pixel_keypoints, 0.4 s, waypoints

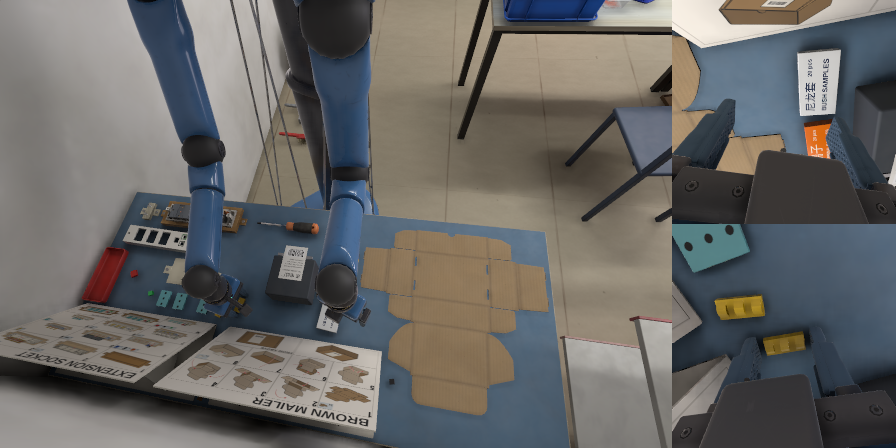R -277 225 932, 10 44 89, 35 -85 38, 51. L 23 209 806, 10 44 89, -86 -41 30, 94. Base. Camera 921, -10 -44 -89

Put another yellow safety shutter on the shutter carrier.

R384601501397633502406602498 L504608500 B500500500
